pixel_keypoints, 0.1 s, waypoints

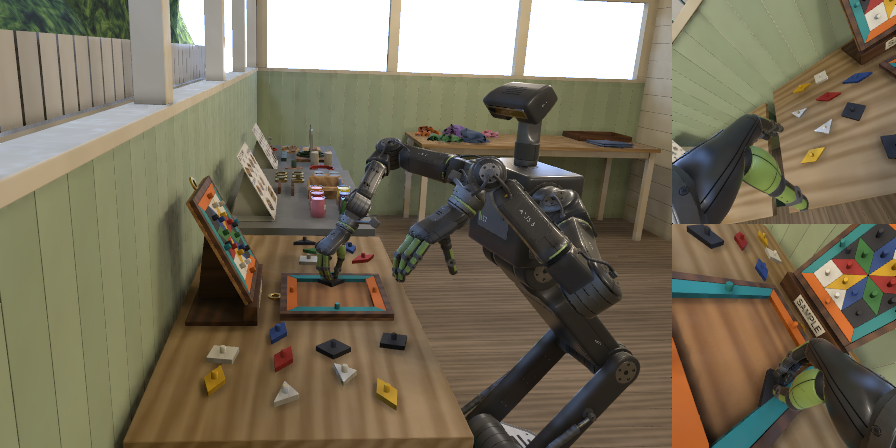R -13 152 1781, -3 96 27, -80 15 -59, 8, tips 15 34 125, 24 57 125, 6 57 126, -10 43 56, -22 42 51. L 177 93 1189, -3 96 27, 97 -4 25, 96, tips 15 12 123, 21 -106 124, 4 -106 125, -13 -107 122, -28 -104 102. Base. Camera 666, 3 -96 -27

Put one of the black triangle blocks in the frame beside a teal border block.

R496517500499573502490577499t500495500i500506500m500507500r500500501l501499501 L592481500615566500560571500 B500500500
